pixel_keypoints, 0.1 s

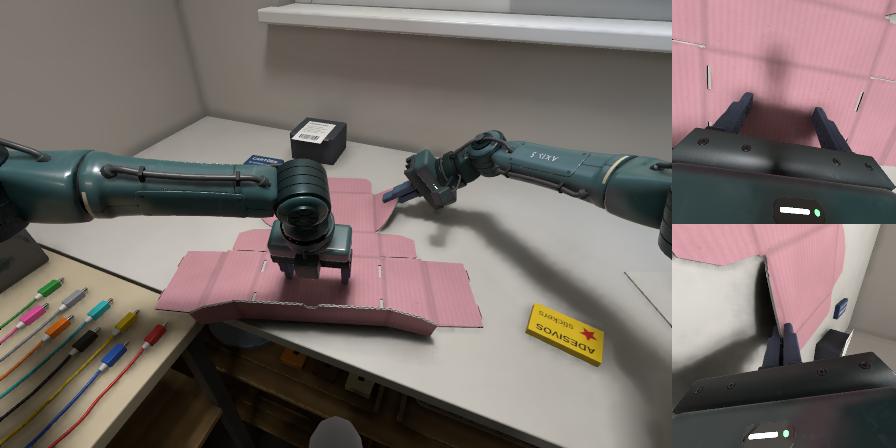R 114 -53 679, -71 32 62, -66 -60 -45, 2. L -31 82 536, 3 56 83, 99 8 -9, 83. Base. Head 0 40. Camera 424, 0 -77 -64

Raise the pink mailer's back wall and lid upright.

R610427476557458481553451483 L473525525512585519449576520 B500500500
